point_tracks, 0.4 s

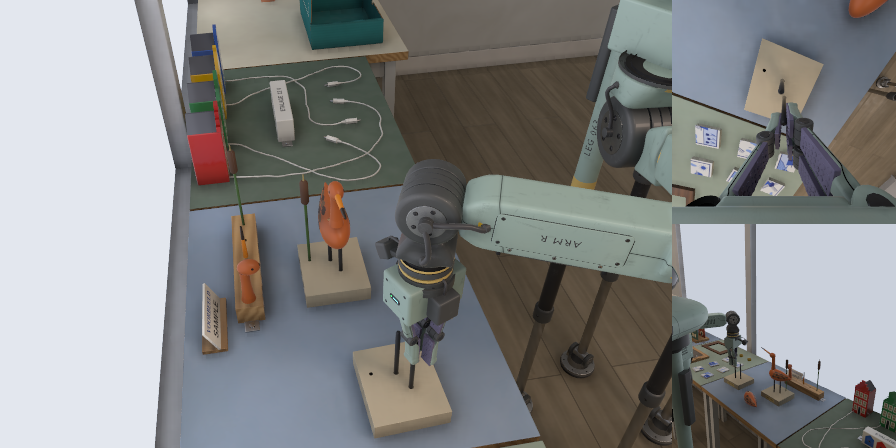R 107 164 793, 3 76 65, 85 -36 39, 5. Camera 1522, -3 -76 -65
0: (422.7, 283.9, 0.715)
1: (409.0, 351.8, 0.788)
2: (424.4, 343.3, 0.798)

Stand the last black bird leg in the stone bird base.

0: (421.8, 289.9, 0.722)
1: (409.7, 355.8, 0.795)
2: (421.7, 349.1, 0.803)
